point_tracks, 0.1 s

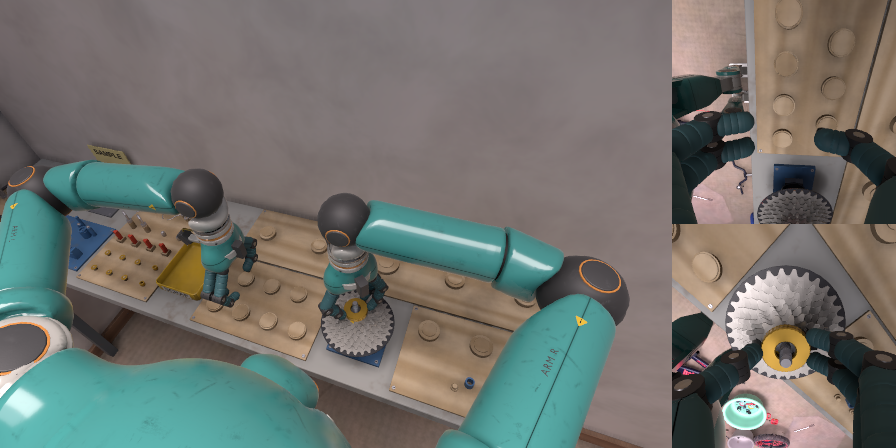R 33 147 707, 9 65 75, 88 -41 25, 37, tips 0 -27 145, 12 27 147, -12 27 147. L -181 112 746, 8 67 74, 37 -71 60, 45, tips 0 32 130, 12 -30 131, -12 -31 131. Base. Camera 749, -10 -66 -74
0: (348.9, 267.2, 0.616)
1: (339.7, 312.7, 0.700)
2: (367.1, 298.1, 0.713)
3: (0.000, -0.027, 0.145)
4: (0.012, 0.027, 0.147)
5: (-0.012, 0.027, 0.147)
10: (220.1, 242.1, 0.657)
11: (247.6, 268.7, 0.765)
12: (229.9, 296.3, 0.726)
13: (0.000, 0.032, 0.130)
14: (0.012, -0.030, 0.131)
15: (-0.012, -0.031, 0.131)
base: (0.000, 0.000, 0.000)

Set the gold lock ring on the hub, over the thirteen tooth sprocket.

0: (349.1, 266.4, 0.617)
1: (342.2, 306.1, 0.708)
2: (365.2, 303.5, 0.707)
3: (0.000, -0.021, 0.144)
4: (0.012, 0.021, 0.145)
5: (-0.012, 0.021, 0.145)
10: (220.2, 242.2, 0.657)
11: (247.7, 268.7, 0.766)
12: (229.9, 296.5, 0.726)
13: (0.000, 0.033, 0.130)
14: (0.012, -0.031, 0.131)
